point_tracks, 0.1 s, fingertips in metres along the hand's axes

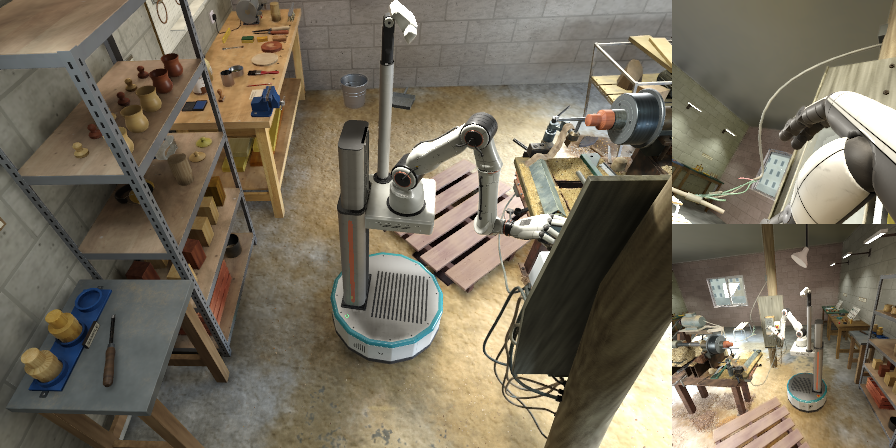R 846 67 1493, 82 56 -12, 20 -48 -86, 115, tips 21 -2 177, 34 135 178, 9 135 178, -14 57 94, -31 56 85. Base. Camera 1387, -5 -69 -72
0: (539.0, 223.0, 1.507)
1: (555.8, 249.3, 1.551)
2: (581.4, 232.9, 1.435)
3 thumb: (0.021, -0.002, 0.177)
4 index: (0.034, 0.135, 0.178)
5 middle: (0.009, 0.135, 0.178)
6 ring: (-0.014, 0.057, 0.094)
7 little: (-0.031, 0.056, 0.085)
base: (0.000, 0.000, 0.000)

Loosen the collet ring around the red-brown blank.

0: (539.1, 222.9, 1.507)
1: (555.8, 249.3, 1.551)
2: (581.4, 232.9, 1.435)
7 little: (-0.030, 0.056, 0.084)
base: (0.000, 0.000, 0.005)
